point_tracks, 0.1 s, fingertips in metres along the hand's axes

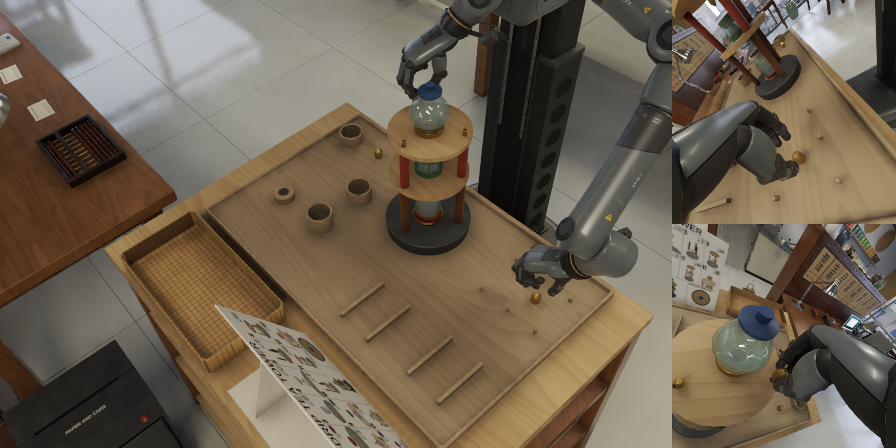R 173 -264 1323, 5 68 73, -99 11 -4, 10, tips 16 34 123, 25 62 125, 6 59 124, -13 42 57. L 407 119 1314, 9 65 75, 77 44 -47, 33, tips 17 -22 124, 26 -72 125, 6 -71 125, -13 -40 67. Base. Camera 1173, -9 -65 -75
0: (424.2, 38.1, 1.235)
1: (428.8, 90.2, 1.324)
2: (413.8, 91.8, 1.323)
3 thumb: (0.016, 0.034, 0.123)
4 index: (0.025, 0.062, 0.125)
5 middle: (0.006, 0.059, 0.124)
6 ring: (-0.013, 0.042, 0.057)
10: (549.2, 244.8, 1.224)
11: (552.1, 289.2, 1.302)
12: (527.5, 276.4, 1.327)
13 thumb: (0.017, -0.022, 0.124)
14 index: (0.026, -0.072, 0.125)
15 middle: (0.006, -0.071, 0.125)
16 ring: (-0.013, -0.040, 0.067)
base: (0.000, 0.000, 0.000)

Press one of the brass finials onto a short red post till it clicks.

0: (424.2, 39.9, 1.238)
1: (426.2, 92.0, 1.326)
2: (416.4, 93.1, 1.325)
3 thumb: (0.019, 0.048, 0.118)
4 index: (0.024, 0.053, 0.122)
5 middle: (0.006, 0.053, 0.121)
6 ring: (-0.013, 0.041, 0.057)
10: (547.8, 248.5, 1.232)
11: (550.7, 292.4, 1.310)
12: (526.4, 279.6, 1.335)
14 index: (0.026, -0.071, 0.125)
15 middle: (0.006, -0.071, 0.124)
16 ring: (-0.013, -0.040, 0.066)
